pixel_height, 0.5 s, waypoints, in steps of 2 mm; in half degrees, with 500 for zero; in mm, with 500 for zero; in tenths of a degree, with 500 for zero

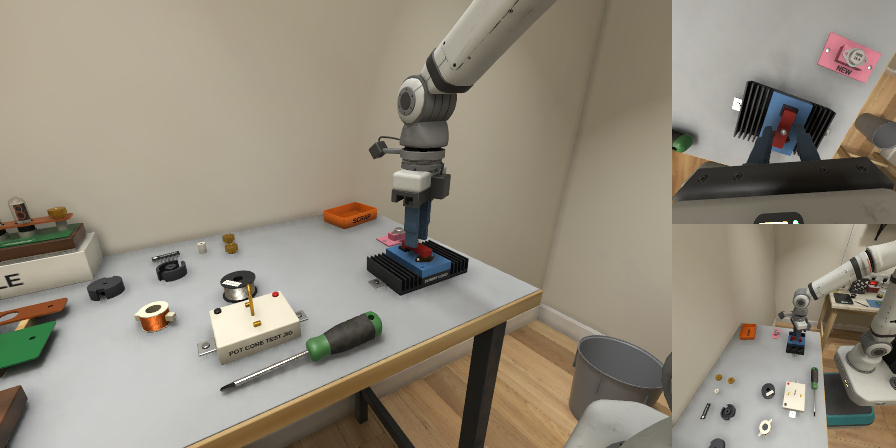R 135 219 516, -1 100 0, 62 0 79, 32. Base. Camera 1107, -1 35 94, 100 3 0

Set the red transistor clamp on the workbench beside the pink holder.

R416239441515549513500
